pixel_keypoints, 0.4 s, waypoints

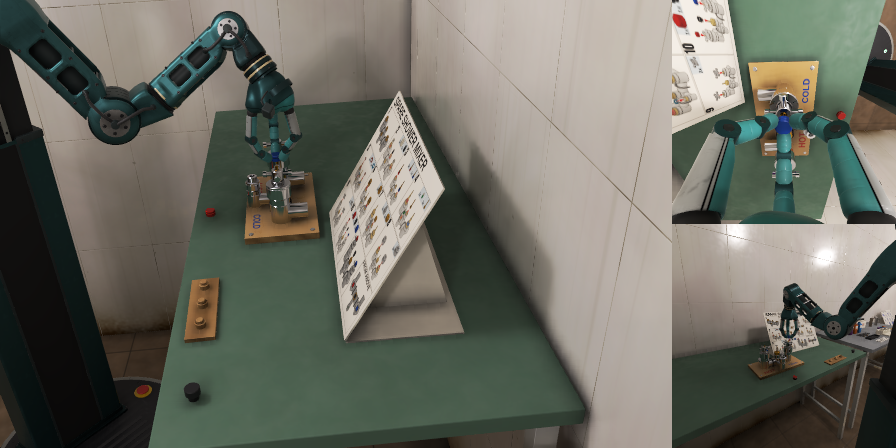R -120 -140 1305, 4 86 50, -90 -19 40, 15, tips 0 -17 152, 14 8 152, -13 7 152. Base. Camera 1544, -5 -86 -50

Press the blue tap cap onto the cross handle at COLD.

R432312504443399507434397502t500512494i484490491m516491491 B500500500
